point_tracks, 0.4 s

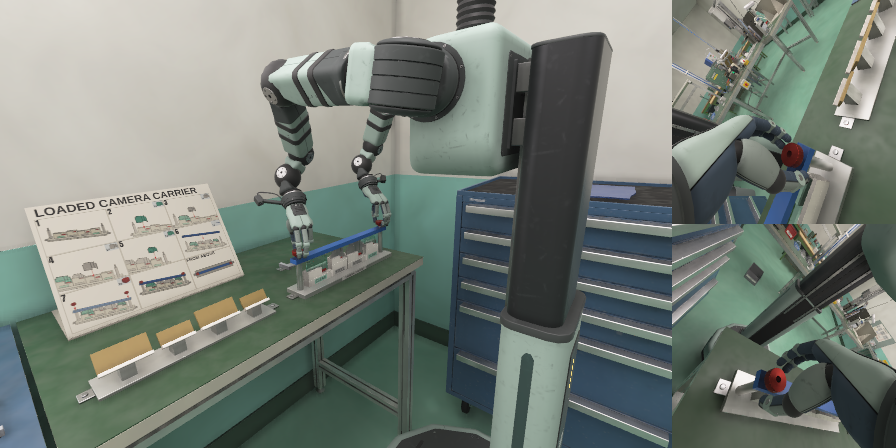R 143 -9 1090, 3 97 25, 41 22 -89, 43, tips 12 12 105, 20 67 105, 6 67 105, -8 34 55. L -94 68 839, 4 97 24, -39 -21 90, 42, tips 13 -12 104, 20 -67 105, 6 -67 105, -8 -34 55. Base. Camera 391, -4 -97 -25
0: (378.9, 183.4, 1.060)
1: (374.0, 218.2, 1.118)
2: (384.0, 222.2, 1.062)
3: (0.012, 0.012, 0.105)
4: (0.020, 0.067, 0.105)
5: (0.006, 0.067, 0.105)
6: (-0.008, 0.034, 0.055)
10: (294.2, 202.8, 0.810)
11: (294.1, 246.6, 0.867)
12: (301.5, 253.6, 0.811)
13: (0.013, -0.012, 0.104)
14: (0.020, -0.067, 0.105)
15: (0.006, -0.067, 0.105)
16: (-0.008, -0.034, 0.055)
base: (0.000, 0.000, 0.000)

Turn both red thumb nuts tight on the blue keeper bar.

0: (378.6, 183.7, 1.057)
1: (370.0, 219.7, 1.103)
2: (388.2, 221.3, 1.073)
4: (0.020, 0.068, 0.105)
10: (293.5, 203.0, 0.807)
11: (287.2, 248.7, 0.852)
12: (307.5, 251.8, 0.822)
13: (0.012, -0.012, 0.104)
14: (0.020, -0.066, 0.105)
16: (-0.008, -0.034, 0.054)
